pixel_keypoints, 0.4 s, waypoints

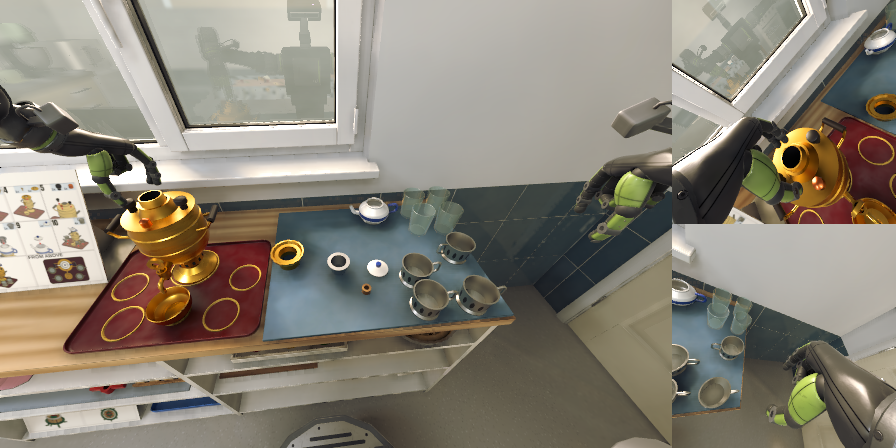R 407 -8 368, 1 75 67, 39 -61 68, 38, tips 15 10 124, 15 84 125, 6 43 74, -10 40 66, -22 39 60. L -407 -72 470, 0 74 67, -21 65 -72, 62, tips 15 -8 124, 24 -85 126, 6 -85 125, -10 -40 66, -22 -39 60. Base. Head -6 42. Camera 544, 0 -74 -67

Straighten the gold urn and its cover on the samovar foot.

R820383501759509496745475505t500500500i500500500m500500500r500500500l500500500 L268356530297459531315430520t500500500i500500500m500501500l500500500 B500500500
